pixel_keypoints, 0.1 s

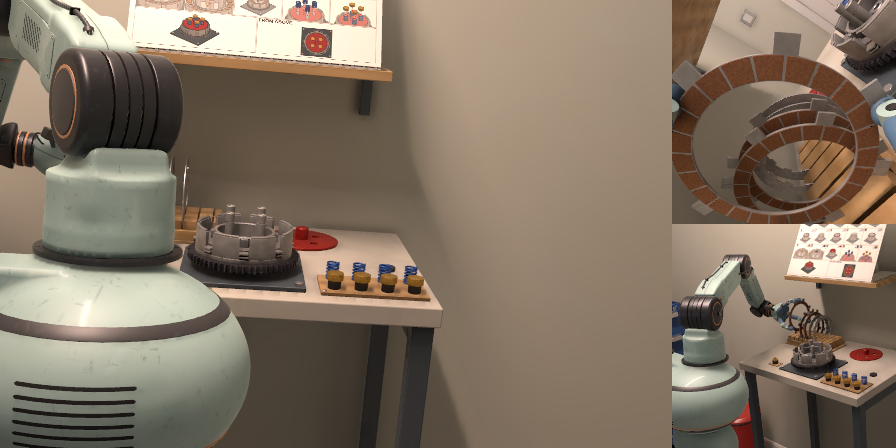R -365 -106 1560, 98 13 15, -16 96 23, 132, tips 0 -79 147, 58 34 150, -66 37 149. Base. Camera 431, 9 -97 -24

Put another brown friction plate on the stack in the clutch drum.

R213371469293342472274456470t499520504i492492501m517479504 B500500500
